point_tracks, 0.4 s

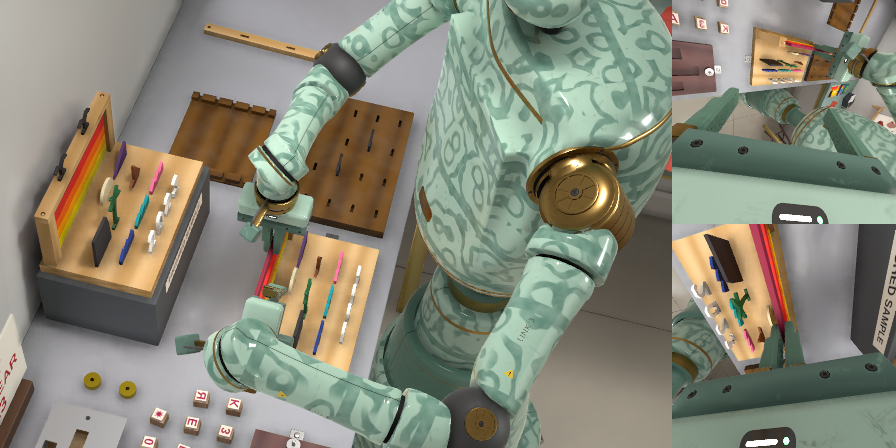R -104 34 1839, -9 60 80, -97 -23 6, 5. L -94 150 1542, 8 -3 100, 24 -97 -5, 110. Base. Camera 1628, 9 -60 -80
0: (275.1, 198.5, 1.743)
1: (279.1, 245.3, 1.838)
2: (264.4, 241.8, 1.840)
10: (252.9, 344.0, 1.423)
11: (277.7, 286.1, 1.539)
12: (255.2, 377.1, 1.545)
base: (0.000, 0.000, 0.000)

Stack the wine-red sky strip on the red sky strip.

0: (274.9, 199.1, 1.745)
1: (277.5, 245.5, 1.840)
2: (265.7, 242.7, 1.842)
10: (252.9, 344.1, 1.423)
11: (277.8, 286.2, 1.539)
12: (255.3, 377.2, 1.545)
